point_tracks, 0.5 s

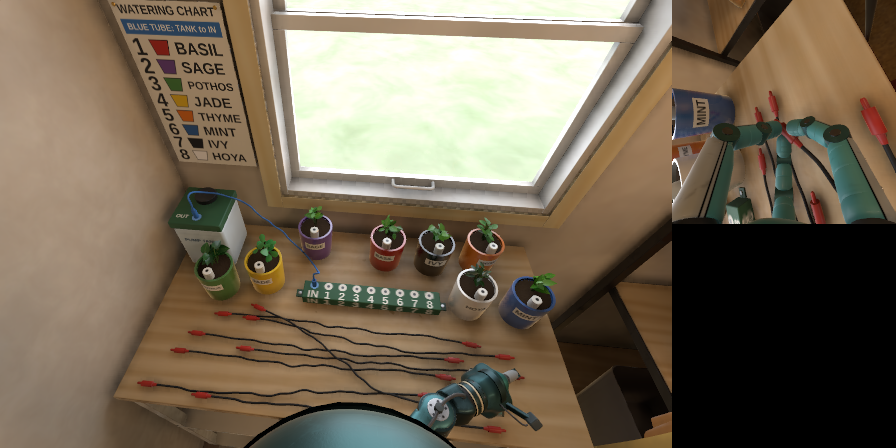R 369 363 737, 63 26 74, -66 67 33, 8, tips 0 -12 148, 11 6 149, -11 6 150. Base. Head 6 48. Camera 838, 0 -66 -75
0: (482.6, 389.9, 0.649)
1: (503.3, 380.4, 0.732)
2: (493.0, 386.6, 0.741)
3: (0.000, -0.012, 0.148)
4: (0.011, 0.006, 0.149)
5: (-0.011, 0.006, 0.150)
base: (0.000, 0.000, 0.000)
head: (0.113, 0.845)

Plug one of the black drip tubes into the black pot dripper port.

0: (497.3, 363.5, 0.602)
1: (517.1, 346.8, 0.690)
2: (495.5, 353.1, 0.711)
4: (-0.023, -0.013, 0.118)
5: (0.023, -0.013, 0.118)
